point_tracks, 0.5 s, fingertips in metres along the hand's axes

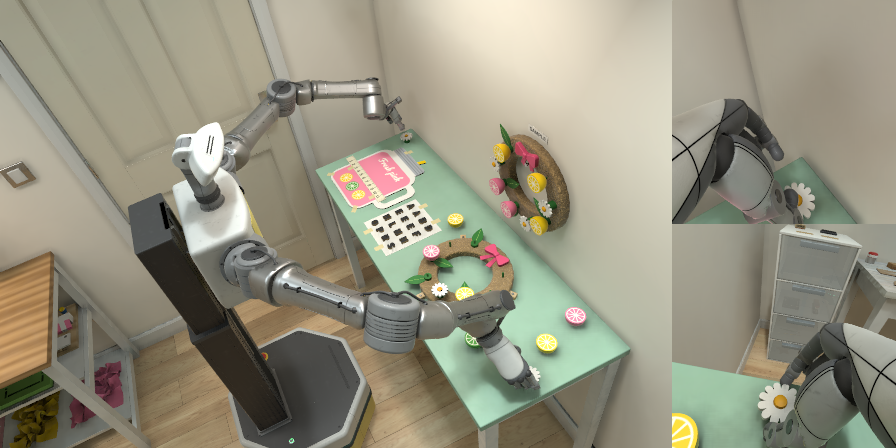R 489 380 1302, 60 49 63, 21 66 -72, 27, tips 13 19 134, 16 79 135, 7 47 77, -11 43 69. L 263 -401 2052, 64 48 59, 15 68 -72, 21, tips 15 -24 122, 17 -77 123, 7 -47 80, -11 -43 71. Base. Camera 1301, -21 -69 -70
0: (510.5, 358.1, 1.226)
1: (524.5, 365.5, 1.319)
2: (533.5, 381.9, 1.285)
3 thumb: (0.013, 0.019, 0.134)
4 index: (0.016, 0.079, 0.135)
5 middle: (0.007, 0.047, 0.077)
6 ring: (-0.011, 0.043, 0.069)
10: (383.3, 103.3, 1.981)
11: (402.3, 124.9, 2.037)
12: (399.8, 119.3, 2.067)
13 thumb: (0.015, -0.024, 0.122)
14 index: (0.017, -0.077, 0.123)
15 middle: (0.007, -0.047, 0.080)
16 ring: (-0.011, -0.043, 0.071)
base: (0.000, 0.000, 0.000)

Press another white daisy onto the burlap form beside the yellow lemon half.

0: (504.9, 340.8, 1.232)
1: (520.3, 351.7, 1.320)
2: (526.4, 362.2, 1.297)
3 thumb: (0.014, 0.039, 0.130)
4 index: (0.018, 0.060, 0.131)
5 middle: (0.007, 0.047, 0.071)
6 ring: (-0.011, 0.044, 0.063)
13 thumb: (0.015, -0.025, 0.122)
